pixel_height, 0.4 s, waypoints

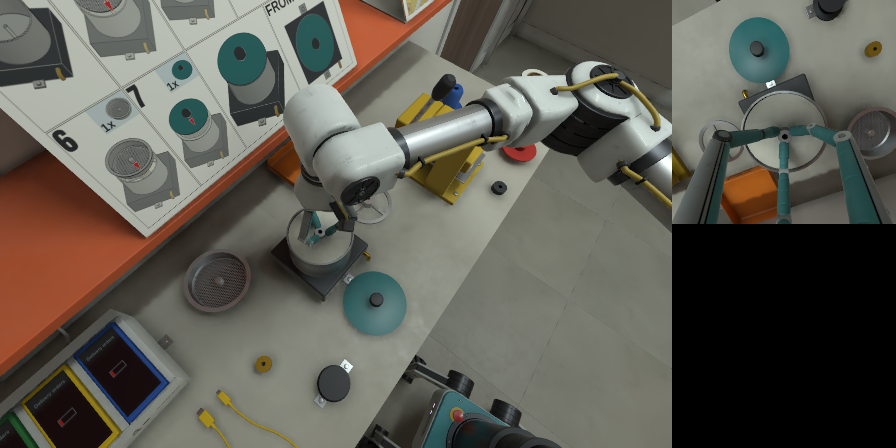R -1 583 276, 0 100 0, -100 0 4, 16, tips 0 -13 199, 13 8 199, -13 7 199. Camera 725, 4 89 45, 100 -5 0

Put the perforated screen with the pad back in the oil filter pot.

R320236112500500500485t500513496i483490493m519491492
